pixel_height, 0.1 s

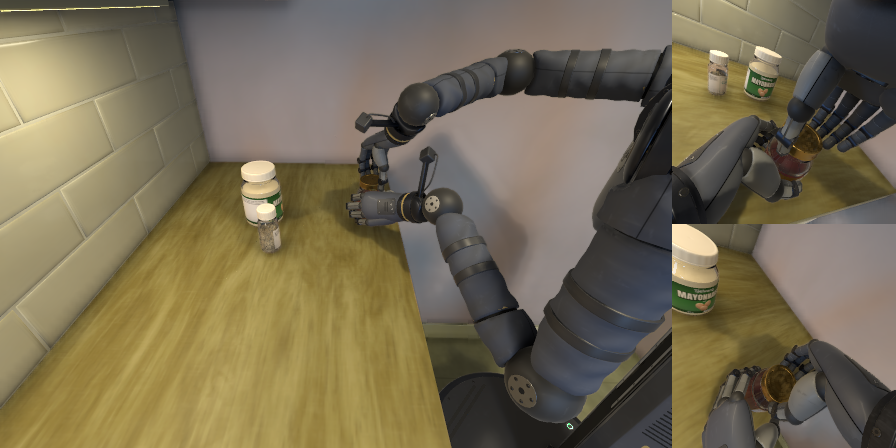R 89 347 684, -1 100 -1, -43 0 90, 54, tips 13 12 124, 20 82 126, 5 81 125, -13 75 122, -27 77 109. L 89 406 683, -4 52 86, 100 0 5, 63, tips 15 -8 124, 21 -86 126, 4 -87 125, -12 -85 122, -28 -83 109. Camera 450, 0 57 82, 100 -1 0

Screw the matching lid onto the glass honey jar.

R371179101501523499486t501501500r500500500l500500500 L370200044500500500485t501471496i500516499m500508499r501504500
